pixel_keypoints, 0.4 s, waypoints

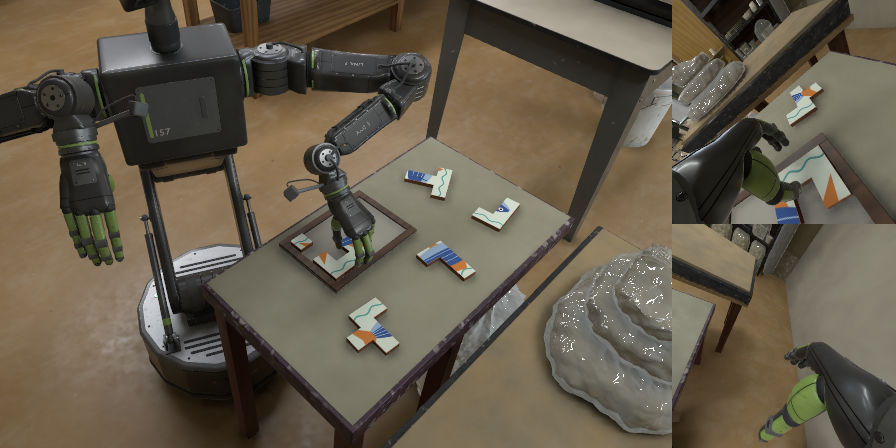R -374 11 942, -3 70 72, 32 68 -65, 96, tips 15 -12 123, 21 106 124, 4 106 125, -13 107 122, -28 104 102. L 31 64 1266, 2 73 68, -66 -50 56, 55, tips 15 -12 125, 23 -81 126, 6 -81 125, -10 -40 65, -22 -39 59. Base. Camera 1006, 3 -70 -71

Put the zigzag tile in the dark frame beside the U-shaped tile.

R257427500 L518500465512541473523577464t500501500i500499500m500499500r500500500l500500500 B500500500
